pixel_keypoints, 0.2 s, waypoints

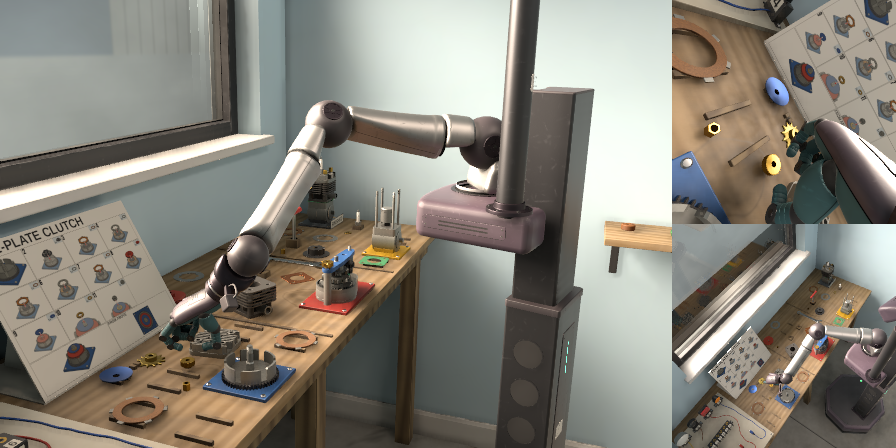R -280 250 1322, -3 89 45, -100 0 -5, 22, tips 16 22 106, 17 73 107, 6 44 74, -10 40 66, -21 39 60. Base. Camera 618, 1 -97 -26

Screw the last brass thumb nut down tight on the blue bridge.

R349624502365699502341699502t500500500i500499500m500500500r500500500l500500500
